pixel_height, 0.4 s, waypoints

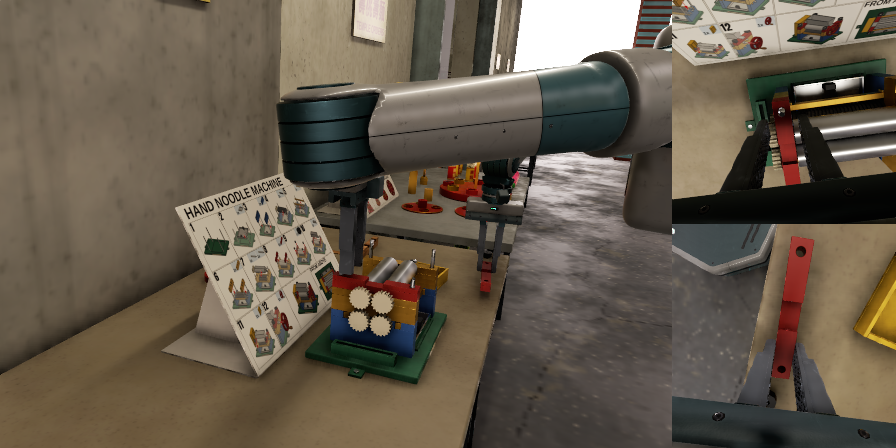R 392 442 1259, 0 100 0, -96 0 27, 22. L 41 319 894, 0 100 0, 36 0 93, 36. Base. Camera 483, 1 27 96, 100 -5 0

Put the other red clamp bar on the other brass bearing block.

R458247104500447500478 L300233209500501500500 B500500500
